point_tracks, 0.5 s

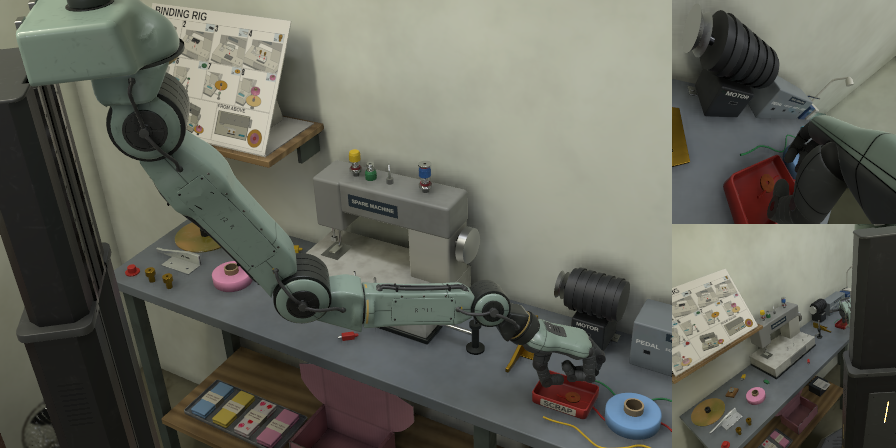R 458 306 1665, 27 87 42, 96 -23 -15, 16, tips 22 32 129, 23 82 130, 8 52 89, -13 48 79. Base. Camera 1205, -9 -85 -52
0: (561.8, 330.8, 1.615)
1: (562.6, 383.3, 1.668)
2: (581.3, 379.5, 1.662)
3: (0.022, 0.032, 0.129)
4: (0.023, 0.082, 0.130)
5: (0.008, 0.052, 0.089)
6: (-0.013, 0.048, 0.079)
base: (0.000, 0.000, 0.000)

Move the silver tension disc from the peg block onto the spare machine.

0: (520.4, 293.9, 1.624)
1: (521.9, 347.2, 1.677)
2: (539.5, 341.8, 1.677)
3: (0.022, 0.031, 0.129)
4: (0.023, 0.081, 0.130)
6: (-0.013, 0.049, 0.079)
